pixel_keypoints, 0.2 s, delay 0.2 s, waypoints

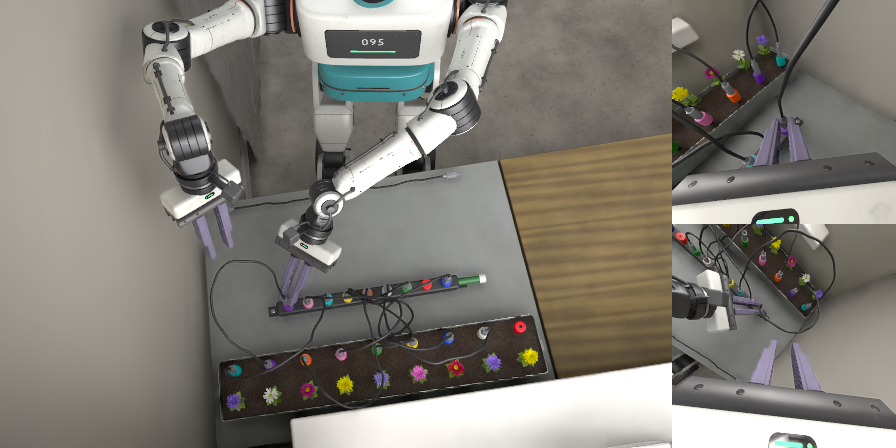R -219 40 1041, 3 66 75, -74 52 -42, 27. L -104 159 1222, -33 81 48, -84 -48 23, 14. Base. Camera 2081, -6 -34 -94

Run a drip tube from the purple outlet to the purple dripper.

R370464500393521500372541500 L468543501448604500456611503 B500500500
